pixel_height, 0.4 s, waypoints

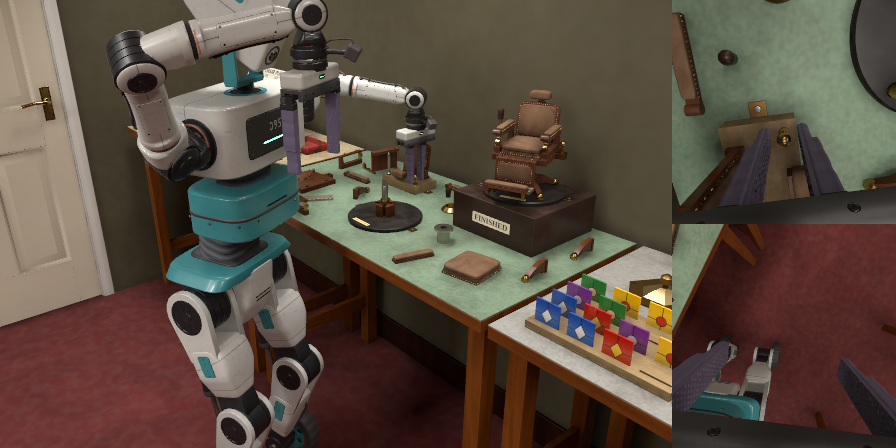R -53 363 1156, 0 100 0, -51 0 -86, 128. L 233 699 1964, 0 100 0, -80 0 -59, 32. Base. Camera 753, -1 40 92, 100 4 0

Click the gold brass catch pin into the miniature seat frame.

R314156390 L414177050500500500468 B500500500
